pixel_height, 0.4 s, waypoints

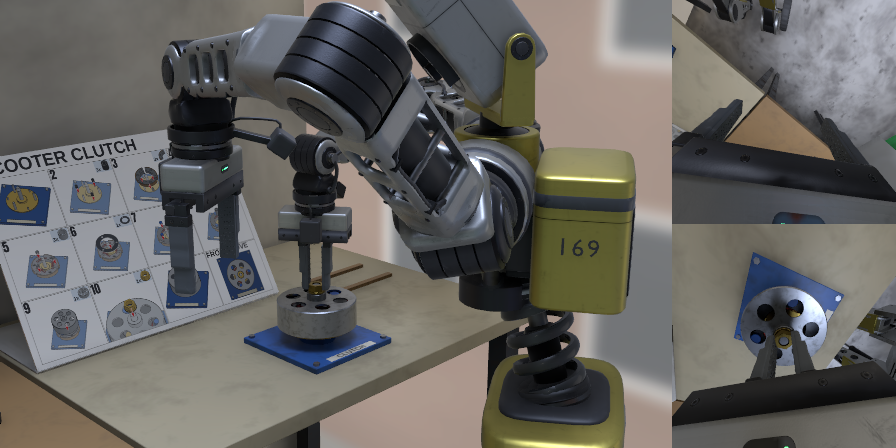R -38 510 1430, 0 100 0, 98 0 -18, 21. L -142 322 963, 0 100 0, -27 0 -96, 110. Base. Camera 618, 0 28 96, 100 1 0

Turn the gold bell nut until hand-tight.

R315280108500500500515 L207262297 B500500500
